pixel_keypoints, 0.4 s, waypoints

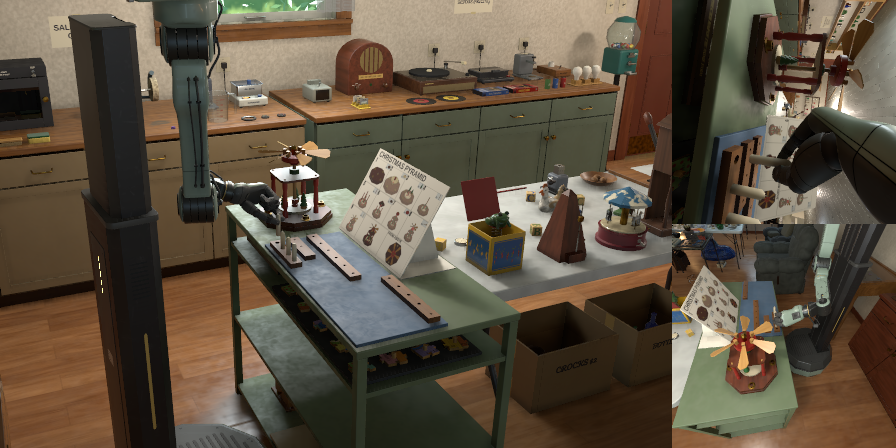R -181 -18 2318, 78 62 -11, 47 -45 76, 0, tips 19 42 148, 22 69 150, 8 54 76, -13 51 68. Base. Camera 1772, 1 -92 -38

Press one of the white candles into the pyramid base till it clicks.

R420424498450458509452456506t502511496i502489496m500499500r500500500 B500500500
